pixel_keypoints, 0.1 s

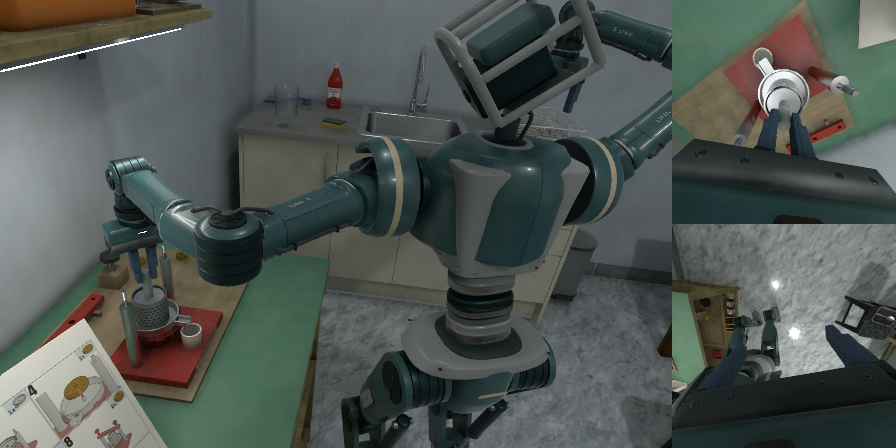R 521 -288 1100, -8 87 49, 97 -5 25, 110. L -373 98 875, -8 87 48, -78 25 -58, 17. Base. Camera 1533, 8 -87 -49

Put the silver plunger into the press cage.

R725248500 L304506510304587512320580507 B500500500
